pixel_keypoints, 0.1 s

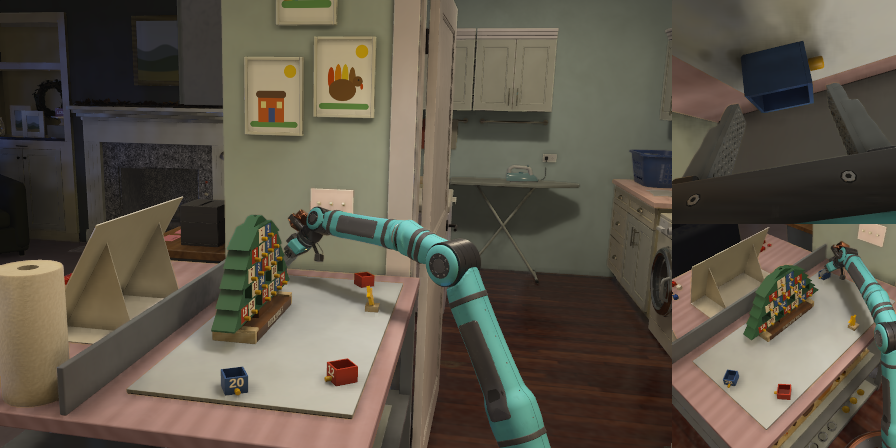R -183 139 2252, -62 67 42, -42 17 -89, 68. Base. Camera 638, 2 -98 -19

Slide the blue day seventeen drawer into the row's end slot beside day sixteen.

R463531504449561502437569506 B500500500
